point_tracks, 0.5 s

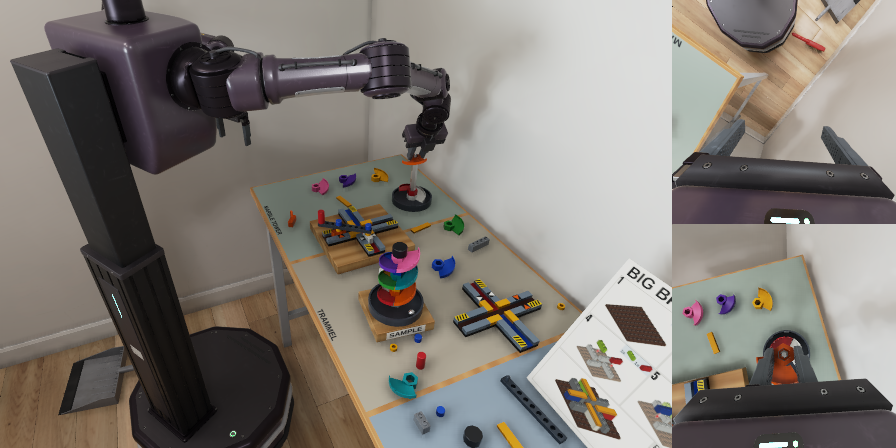R 235 -203 1338, -9 45 89, 97 -15 17, 28. L -340 -291 1530, 2 81 59, -81 -33 48, 110. Base. Camera 797, -2 -81 -59
0: (426.2, 127.8, 1.231)
1: (407.5, 154.7, 1.334)
2: (422.8, 152.7, 1.342)
10: (228.1, 101.9, 1.459)
11: (220.3, 131.8, 1.561)
12: (247.7, 141.1, 1.499)
base: (0.000, 0.000, 0.000)

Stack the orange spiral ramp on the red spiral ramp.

0: (423.6, 151.4, 1.273)
1: (406.5, 175.5, 1.376)
2: (419.8, 173.7, 1.384)
10: (228.1, 101.9, 1.459)
11: (220.3, 131.8, 1.561)
12: (247.8, 141.1, 1.499)
